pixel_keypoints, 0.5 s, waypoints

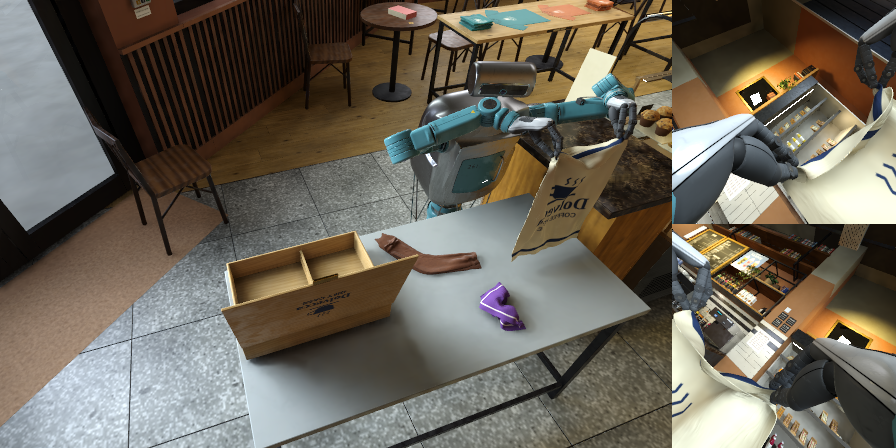R 628 -209 1149, 54 84 5, 43 -22 -87, 0, tips 14 37 125, 24 49 125, 5 54 127. L 860 -268 1204, -7 99 -9, 8 9 99, 0, tips 14 -38 125, 23 -47 125, 5 -50 126. Base. Camera 1162, -2 -71 -70

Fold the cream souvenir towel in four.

R695334499711390504717387504t503526490i495488494m499490495 L783306499779366507785363500t503477491i496513494m500507496 B500500500
